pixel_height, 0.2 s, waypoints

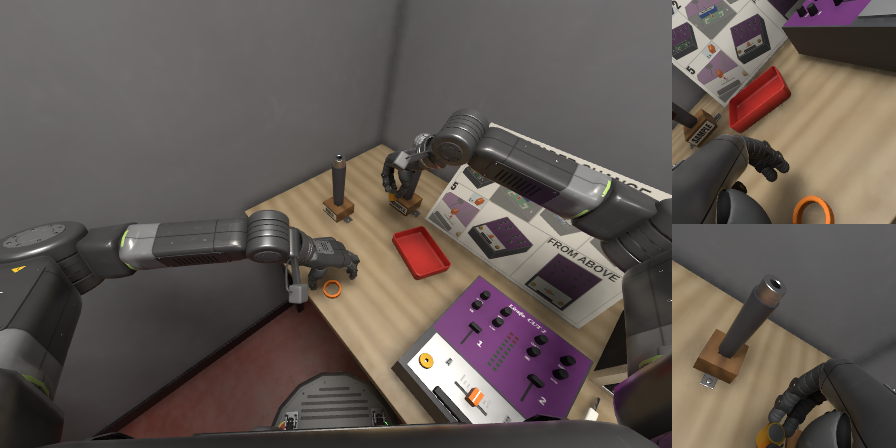R 147 412 461, 0 100 1, -46 -1 89, 13, tips 14 30 124, 24 60 125, 6 56 125, -10 43 56, -22 42 51. L -8 512 264, 0 100 0, -93 0 -37, 77, tips 15 -1 124, 24 -93 126, 6 -93 125, -10 -40 66, -21 -39 60. Base. Head -2 49. Camera 565, 0 76 65, 100 0 0

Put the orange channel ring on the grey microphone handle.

R393189153500500500487t502513496i498489496m500498499r500500500l500500500 L332283033500500500490t500494500i500504500m500505500r500500500l500500500 B500500500 E499500
